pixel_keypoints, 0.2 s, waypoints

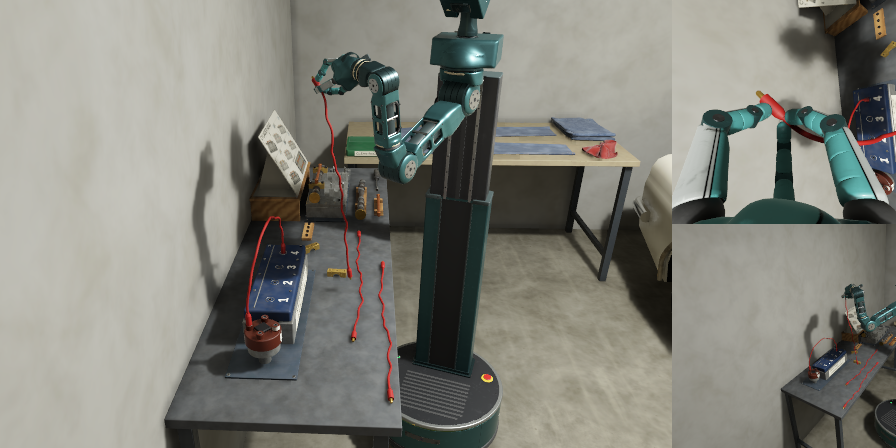R -44 -395 1623, -67 18 73, 17 98 -8, 14, tips 0 -26 152, 9 5 150, -9 5 150. Base. Camera 1069, -1 -90 -44

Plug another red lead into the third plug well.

R512271500483284500485305500t500494499i483490488m517490488 B500500500
